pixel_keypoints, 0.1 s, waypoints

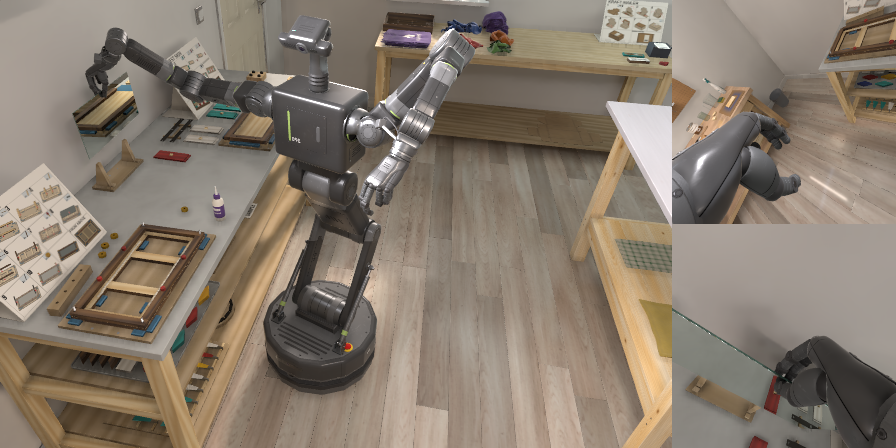R -865 -482 1845, -1 79 62, -98 -12 15, 0, tips 15 42 124, 25 54 125, 5 54 125, -9 38 58, -21 41 52. L 106 -50 1291, -1 79 62, 75 -40 53, 46, tips 15 -16 124, 24 -77 125, 6 -77 125, -10 -40 66, -22 -39 60. Base. Camera 1119, 1 -79 -62

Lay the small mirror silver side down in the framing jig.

R258256497270304497265304497t503527487i496488494m500488493r500500500l500500500 L544414497548466497532478500t500500500i500501500m500499500r500500500l500500499 B538550533
